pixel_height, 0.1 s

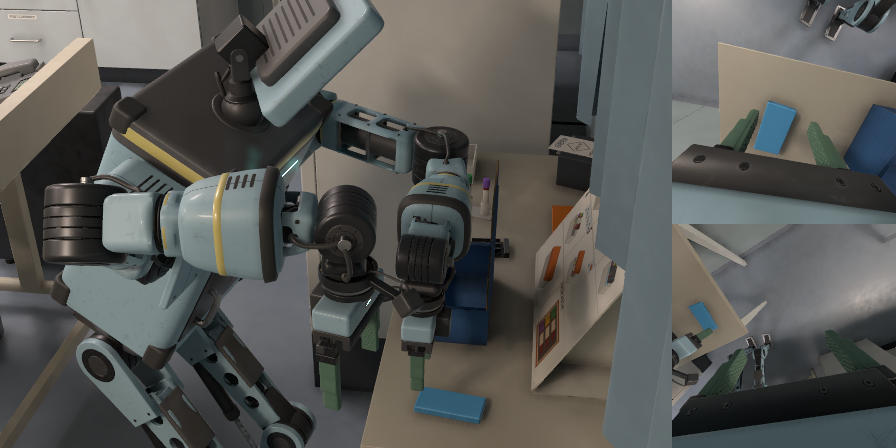R -11 782 962, 0 100 0, -40 0 -92, 110. L 96 1014 1245, -1 100 1, 21 -1 98, 68. Base. Camera 1085, -2 51 86, 100 4 0

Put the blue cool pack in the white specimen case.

R351368303 L421381046499513500500 B500500500
